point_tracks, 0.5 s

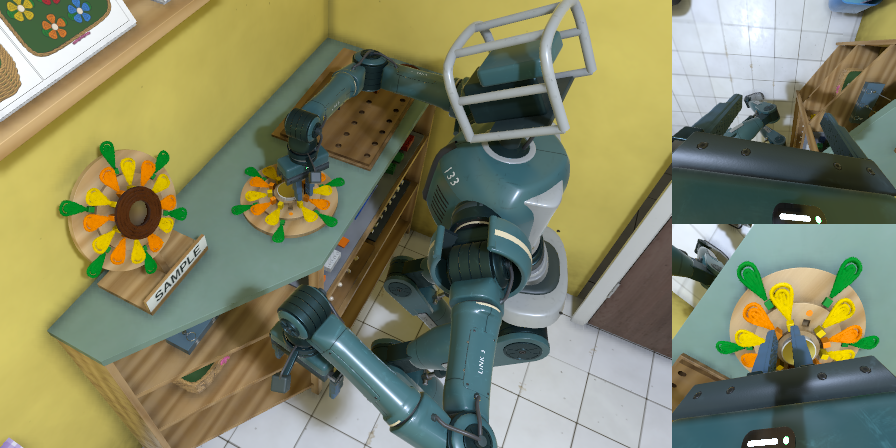R -77 -75 1311, -3 64 77, -84 40 -37, 20. L -50 255 954, -2 62 79, -80 -48 36, 110. Base. Camera 1840, 3 -63 -78
0: (302.1, 155.0, 1.218)
1: (309.8, 188.4, 1.318)
2: (295.5, 194.8, 1.303)
10: (304.6, 338.4, 0.860)
11: (277.7, 348.5, 0.978)
12: (335.9, 391.7, 0.931)
base: (0.000, 0.000, 0.000)

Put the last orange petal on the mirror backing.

0: (324.9, 120.5, 1.293)
1: (331.8, 158.1, 1.385)
2: (316.2, 156.6, 1.386)
10: (304.6, 338.3, 0.860)
11: (277.7, 348.4, 0.978)
12: (335.9, 391.6, 0.931)
